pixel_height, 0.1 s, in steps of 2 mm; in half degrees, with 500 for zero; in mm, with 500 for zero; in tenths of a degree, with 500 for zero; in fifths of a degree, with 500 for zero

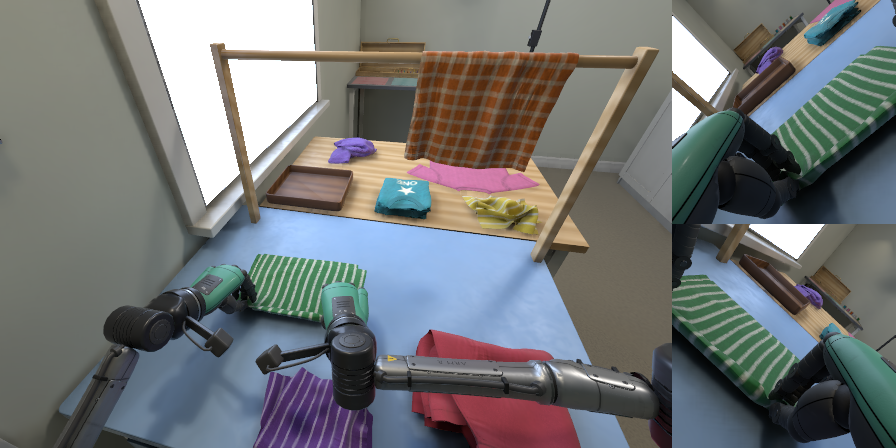R -11 476 344, -2 92 40, -6 -40 92, 0, tips 14 39 124, 20 51 126, 4 50 126, -12 50 121, -27 58 109. L -185 477 383, 13 92 37, -34 39 -86, 0, tips 15 -40 124, 23 -53 126, 4 -50 125, -12 -45 120, -27 -49 110. Base. Head 6 29. Camera 1286, -1 60 80, 100 1 0

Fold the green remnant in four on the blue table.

R333316404497500500501t503516495i500489496m500494497r500500500l499499500 L246300405498500501501t502486495i497511496m500503498r500500500l500500500
